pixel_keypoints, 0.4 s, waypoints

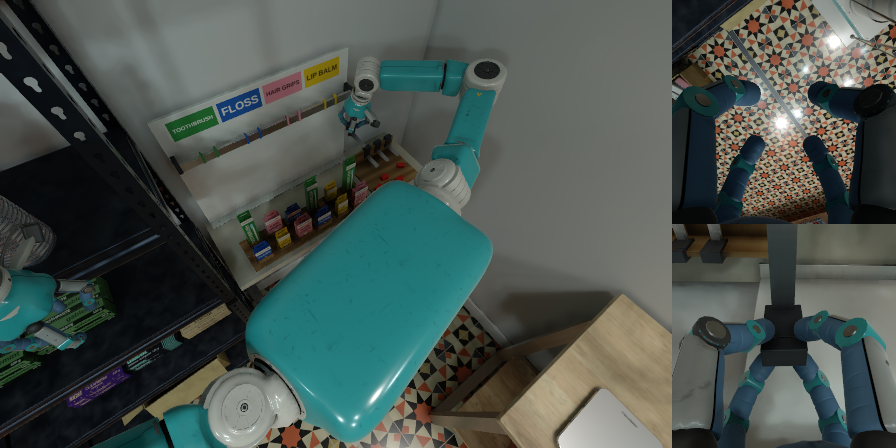R 52 -334 1040, -16 32 94, -97 -22 -9, 22, tips 0 -18 122, 19 0 122, 0 18 122, -18 0 121. L -386 140 446, -2 51 86, 67 -63 40, 48, tips 0 31 123, 30 0 124, 0 -30 124, -30 0 124. Base. Camera 976, 1 -52 -86

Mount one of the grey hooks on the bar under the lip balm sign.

R512269405510317414501313416t500509496i488499494m501490496r510500496 L155604500256615502205673498t500500500i500500500m500500500r500500500 B500500500
